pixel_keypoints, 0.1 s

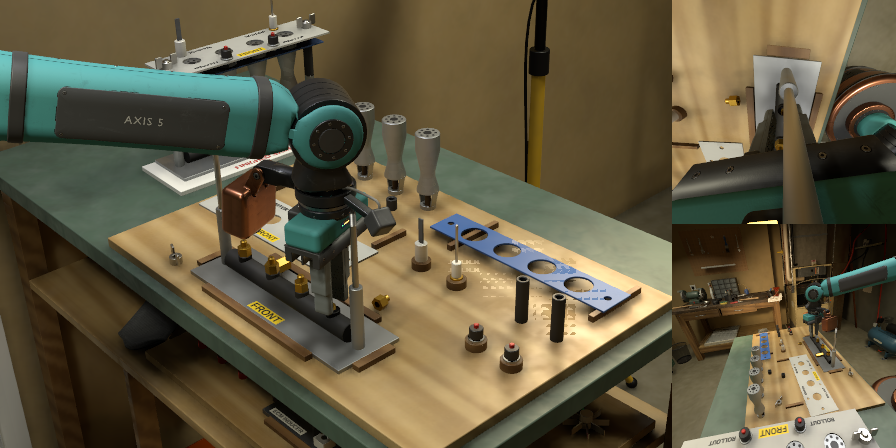R -5 86 1266, 4 87 49, -53 44 -73, 24. Camera 1608, -5 -87 -48

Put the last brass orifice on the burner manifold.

R491475500500592502491622498
